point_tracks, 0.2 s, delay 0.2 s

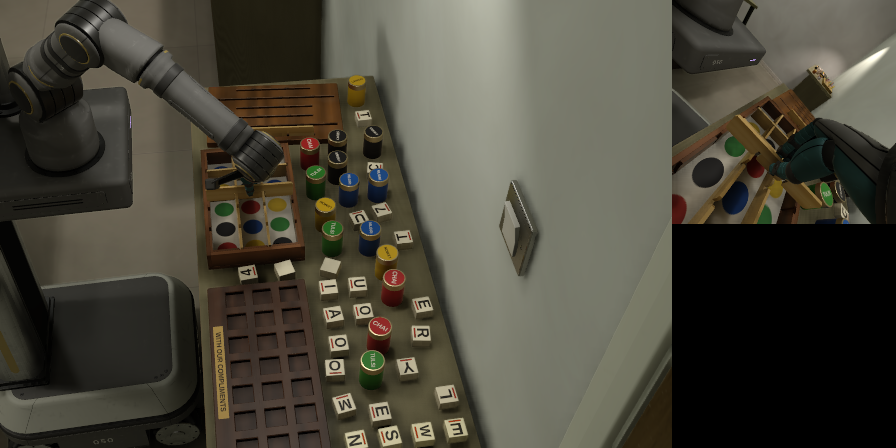R -156 -66 1479, -3 63 77, -16 -77 62, 0, tips 13 32 105, 18 45 106, 3 45 105. Base. Camera 1139, 3 -67 -74
0: (245.2, 139.1, 1.387)
1: (249.1, 190.7, 1.473)
2: (248.1, 182.5, 1.486)
3: (0.013, 0.032, 0.105)
4: (0.018, 0.045, 0.106)
5: (0.003, 0.045, 0.105)
base: (0.000, 0.000, 0.000)

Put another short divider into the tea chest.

0: (245.4, 141.0, 1.387)
1: (249.3, 192.6, 1.473)
2: (248.3, 184.5, 1.485)
3: (0.014, 0.040, 0.102)
4: (0.017, 0.039, 0.104)
5: (0.004, 0.043, 0.104)
